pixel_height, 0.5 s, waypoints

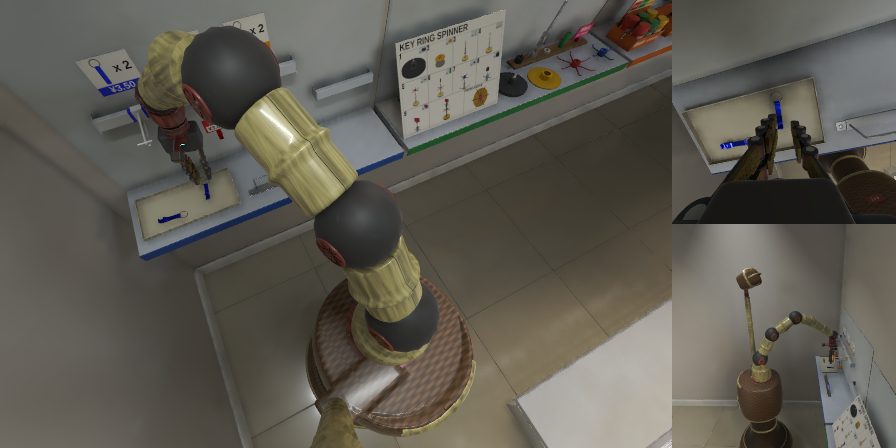R -395 734 532, -4 100 -4, 97 5 23, 22. Base. Camera 826, 1 89 45, 100 -1 0

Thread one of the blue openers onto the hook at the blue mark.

R202182068505491508500 B501501500
